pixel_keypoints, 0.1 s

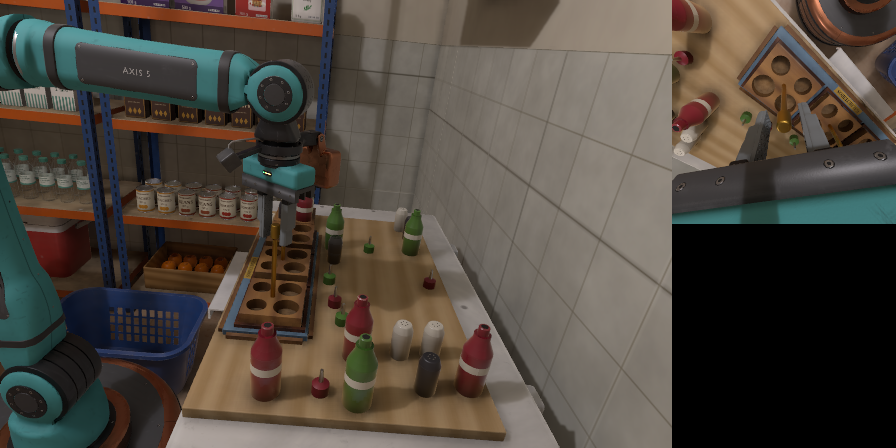R -98 15 694, -10 91 39, -81 -30 50, 34. Camera 472, 9 -91 -39

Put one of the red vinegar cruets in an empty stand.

R442401497452516497427501497
